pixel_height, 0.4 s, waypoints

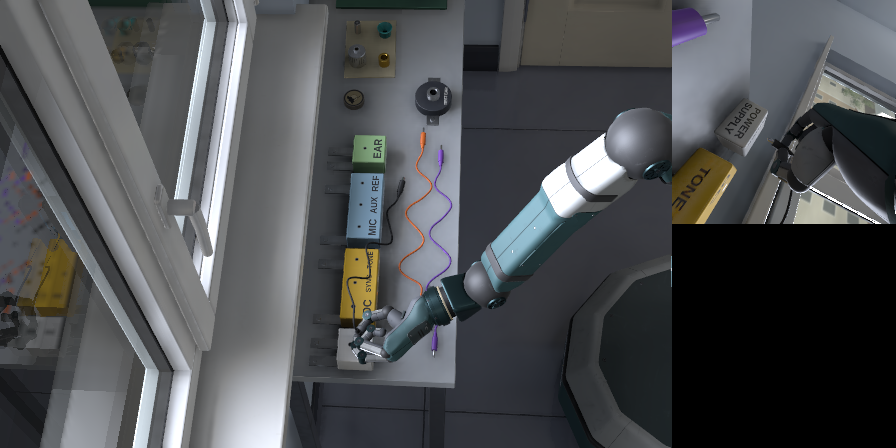R -97 1683 742, -90 30 32, -34 -3 -94, 0, tips 18 37 105, 19 56 107, 6 45 63. Camera 1766, -6 87 49, 100 7 0

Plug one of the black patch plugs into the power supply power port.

R341334079514497514501t501511494i503488492m500500500
